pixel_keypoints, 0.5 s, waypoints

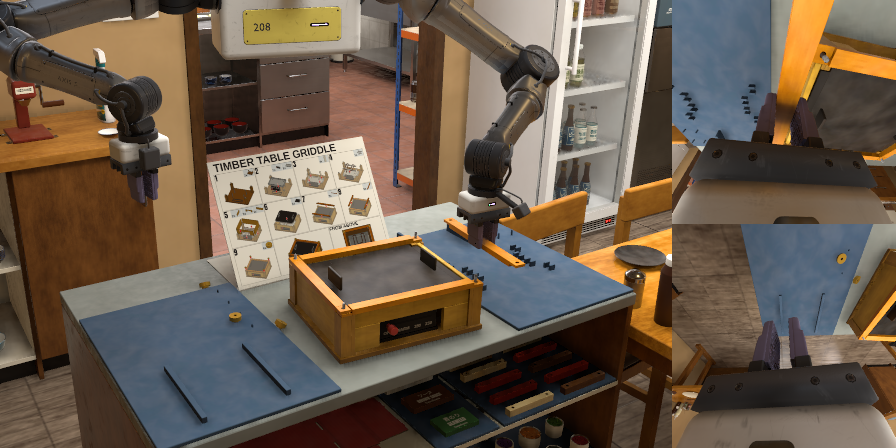R -351 -57 1481, 0 92 38, 78 -24 58, 15. L 300 31 1669, 1 92 38, -91 16 -38, 21. Base. Camera 846, 0 -92 -38

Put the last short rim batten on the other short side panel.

R302357500 L614434526607515528615513523 B500500500
